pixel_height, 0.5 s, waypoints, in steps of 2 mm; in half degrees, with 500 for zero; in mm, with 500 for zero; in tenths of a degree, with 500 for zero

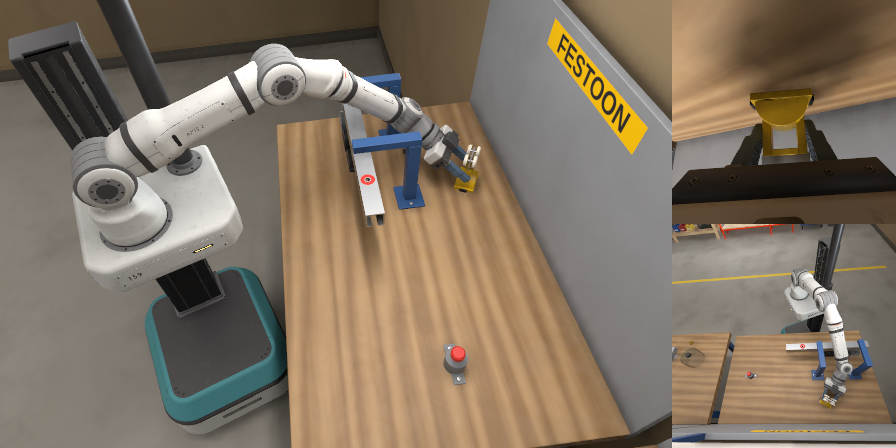R 293 869 856, 74 60 -32, 39 1 92, 50. Base. Camera 1714, -5 78 62, 100 6 0

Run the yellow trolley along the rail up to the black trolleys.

R469161437500500500489 B500500500
